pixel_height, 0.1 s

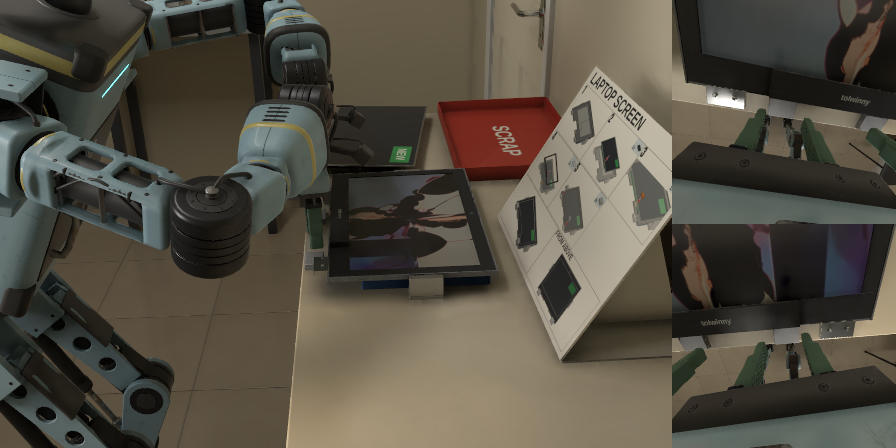R -66 602 1167, 0 100 0, 12 0 -99, 48. L -72 610 1321, 1 100 -4, -4 -4 -100, 50. Base. Camera 657, -2 45 89, 100 5 0

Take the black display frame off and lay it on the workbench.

R318220072500482500500 L305199045488514501500 B500500500
